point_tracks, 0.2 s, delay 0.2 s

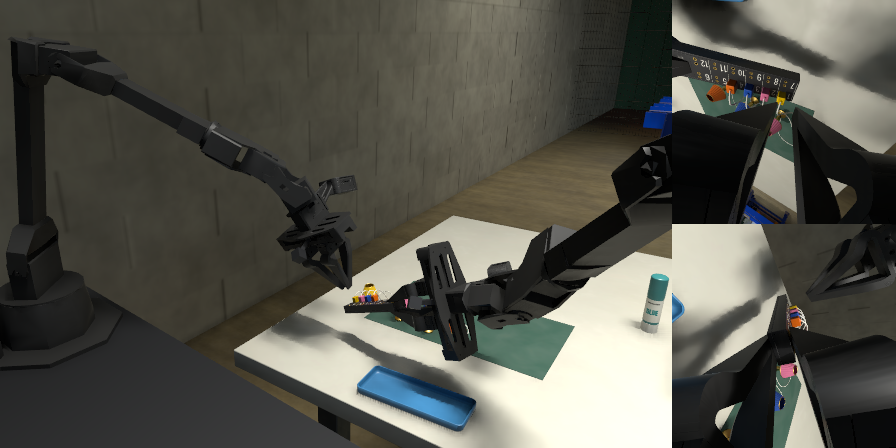R 87 115 762, -61 16 77, -26 -97 0, 11. L 13 88 828, 51 81 28, -62 13 77, 13. Camera 459, 0 -94 -33
0: (463.1, 298.9, 0.669)
1: (399.0, 313.9, 0.761)
2: (393.4, 293.0, 0.762)
10: (302.4, 216.4, 0.795)
11: (336.8, 279.9, 0.841)
12: (350.3, 278.9, 0.815)

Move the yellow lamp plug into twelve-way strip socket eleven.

0: (463.1, 299.0, 0.669)
1: (398.6, 312.3, 0.761)
2: (393.9, 294.7, 0.762)
10: (306.8, 225.2, 0.800)
11: (342.6, 287.1, 0.845)
12: (356.0, 285.9, 0.819)
